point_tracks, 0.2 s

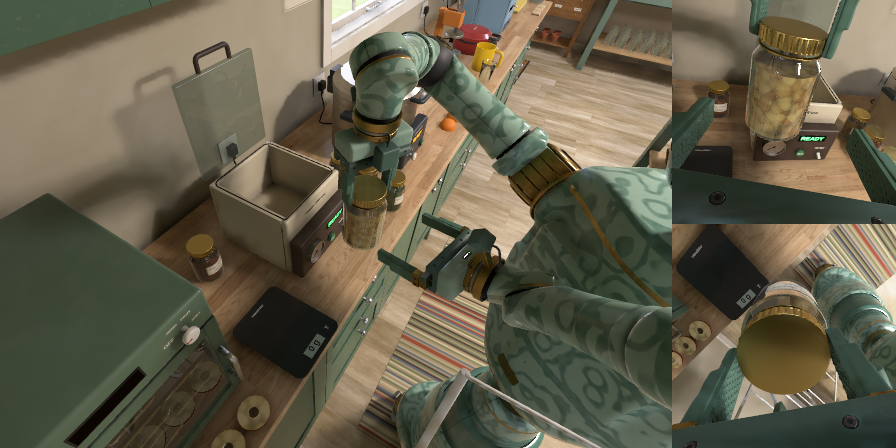R 53 -58 621, -4 66 75, 88 -34 34, 67. L 122 23 615, -69 -39 61, 71 -50 49, 110. Camera 866, 3 -68 -74
0: (374.2, 129.2, 0.532)
1: (344.0, 197.2, 0.607)
2: (387.1, 181.6, 0.636)
10: (472.2, 269.8, 0.542)
11: (429.4, 217.7, 0.647)
12: (382.0, 257.6, 0.583)

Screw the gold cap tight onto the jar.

0: (375.4, 127.5, 0.529)
1: (347.4, 195.0, 0.606)
2: (385.8, 181.2, 0.632)
10: (472.6, 269.9, 0.542)
11: (429.7, 217.7, 0.647)
12: (382.3, 257.6, 0.583)
